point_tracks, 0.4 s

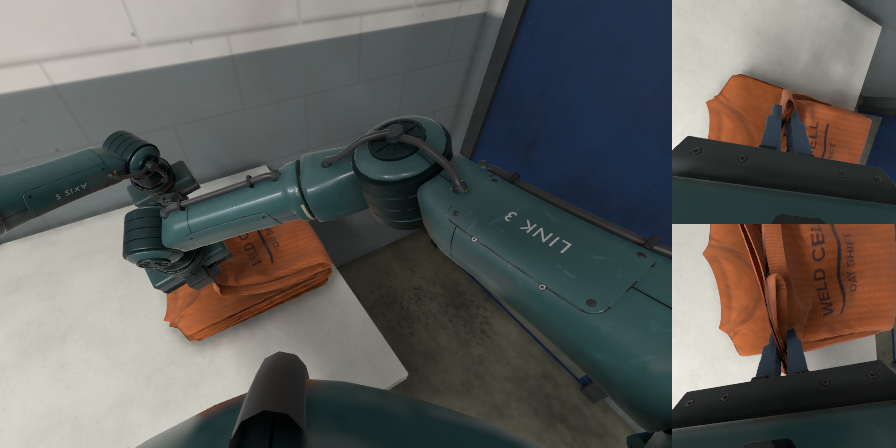R -229 88 571, -6 35 94, 83 -51 24, 9. L -333 -37 691, -5 35 94, 83 -51 23, 8. Base. Head -9 46. Camera 1434, 0 -70 -72
0: (182.8, 254.4, 0.459)
1: (201.7, 275.5, 0.568)
2: (216.4, 266.8, 0.575)
10: (157.9, 180.6, 0.578)
11: (190.0, 203.2, 0.694)
12: (178.0, 209.6, 0.688)
base: (0.000, 0.000, 0.000)
head: (-0.150, 0.800)

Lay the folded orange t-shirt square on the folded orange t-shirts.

0: (183.7, 266.8, 0.476)
1: (199.3, 286.3, 0.583)
2: (212.4, 278.9, 0.590)
10: (158.9, 192.8, 0.596)
11: (187.7, 214.3, 0.711)
12: (176.5, 219.9, 0.704)
head: (-0.148, 0.802)
